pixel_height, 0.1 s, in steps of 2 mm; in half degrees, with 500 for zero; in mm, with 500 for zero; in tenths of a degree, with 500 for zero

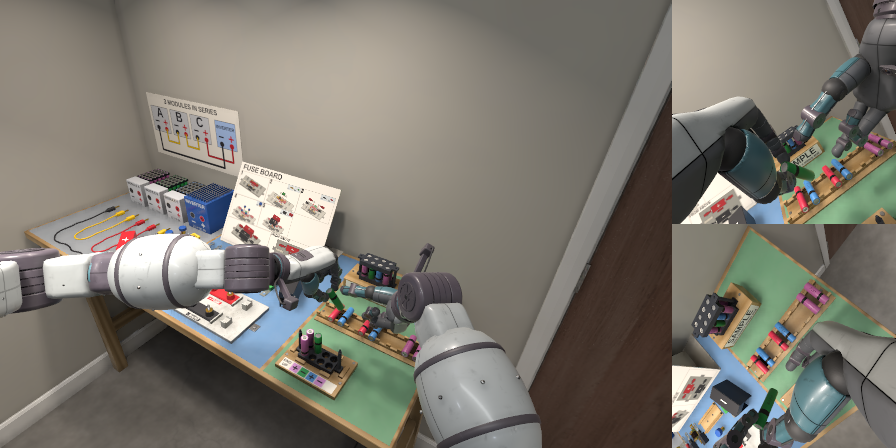R 75 582 636, -75 35 56, 51 85 14, 56, tips 21 6 153, 21 110 155, 8 55 92. L 6 569 670, 30 91 30, -61 42 -67, 4, tips 21 -39 153, 24 -72 155, 9 -56 78. Base. Camera 1622, 2 50 86, 100 -4 0

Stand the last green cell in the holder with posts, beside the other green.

R359303515505488486501t500500500i500500500m500500500 L324290524502505505496t501489497i502511496m500500500 B500500500
